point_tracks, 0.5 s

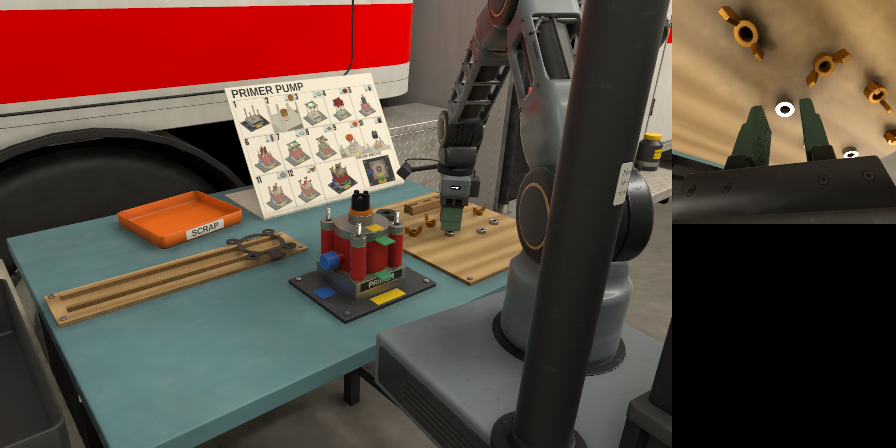R 231 -7 1123, -1 92 39, 15 -38 91, 32. Base. Camera 466, 1 -92 -39
0: (455.2, 162.2, 1.077)
1: (450.0, 224.5, 1.100)
2: (448.9, 214.8, 1.147)
base: (0.000, 0.000, 0.000)

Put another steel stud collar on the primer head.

0: (454.9, 165.3, 1.078)
1: (449.8, 227.3, 1.103)
2: (448.6, 217.2, 1.150)
